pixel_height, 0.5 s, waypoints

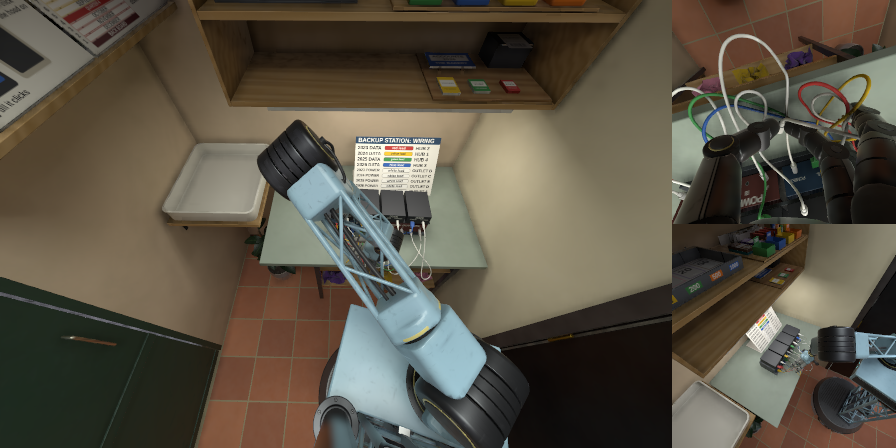R 156 957 473, -8 95 31, -94 -18 30, 5, tips 0 -18 176, 30 91 178, 0 10 178, -30 93 177. Base. Camera 1000, 0 83 55, 100 0 0

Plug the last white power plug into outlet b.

R370252045494498502495t500515494i500502499m500477489r500500500 B500500500
